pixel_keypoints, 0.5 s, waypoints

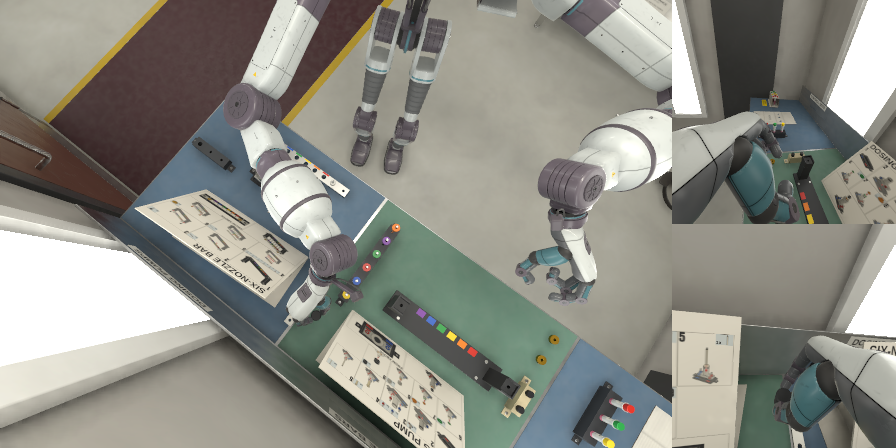R -56 248 967, 18 47 86, -86 49 -9, 10, tips 21 37 153, 23 80 154, 9 55 80. L 445 145 781, -36 66 66, -82 -56 12, 25, tips 24 -27 133, 25 -89 136, 9 -55 93. Base. Camera 2014, -1 -18 -98

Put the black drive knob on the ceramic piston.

R466552438480578444472582446t502514496i502486496m500500500 L744548500692589500707603501t500500500i500500500m500500500 B500500500
